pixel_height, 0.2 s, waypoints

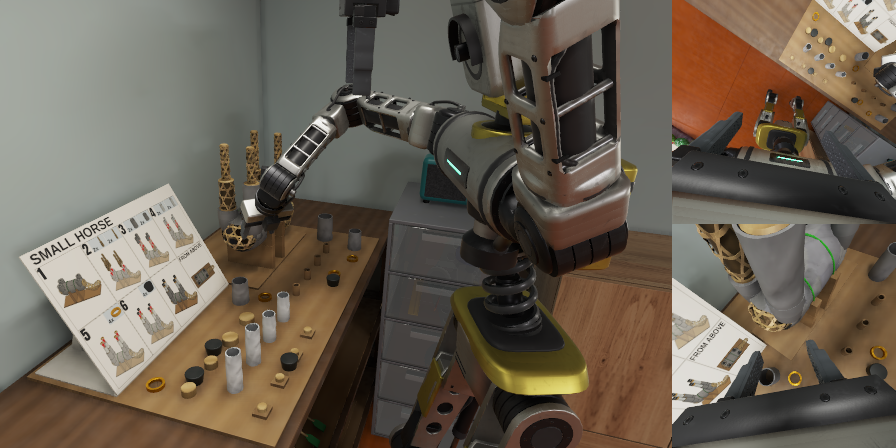R -176 475 1037, -31 79 53, 87 0 50, 60. L 29 66 620, 0 100 0, -5 0 100, 110. Base. Camera 648, 1 40 92, 100 -3 0

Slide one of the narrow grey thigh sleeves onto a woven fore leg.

R249249133500500500497 L356078582 B500500500
